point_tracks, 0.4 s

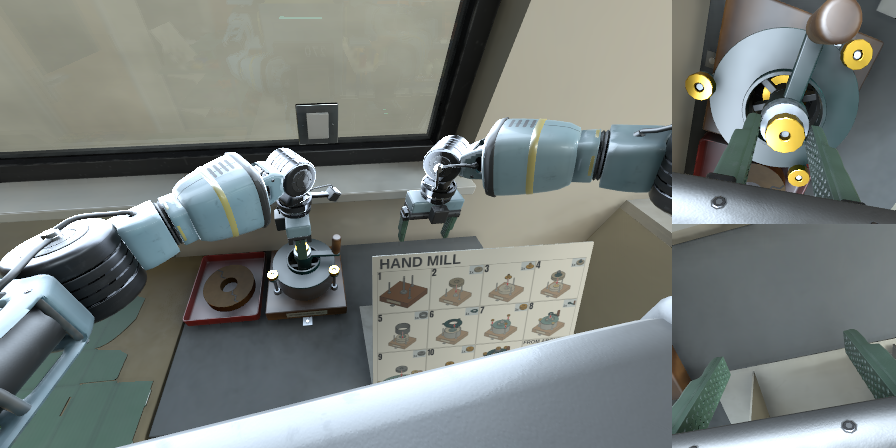R 215 24 646, 1 71 70, 100 -8 6, 98. L -82 54 623, 0 71 71, 19 69 -69, 40. Base. Head -12 45. Camera 1436, 0 -71 -71
0: (434.6, 194.3, 0.562)
1: (398.7, 234.8, 0.643)
2: (445.7, 230.9, 0.650)
10: (294.8, 207.8, 0.539)
11: (301.6, 255.5, 0.603)
12: (299.1, 236.5, 0.644)
base: (0.000, 0.000, 0.000)
head: (-0.210, 0.785)

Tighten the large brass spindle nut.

0: (434.6, 194.2, 0.562)
1: (398.7, 234.7, 0.643)
2: (445.7, 230.8, 0.649)
10: (294.7, 208.1, 0.538)
11: (311.4, 250.0, 0.614)
12: (289.4, 241.9, 0.631)
head: (-0.208, 0.785)
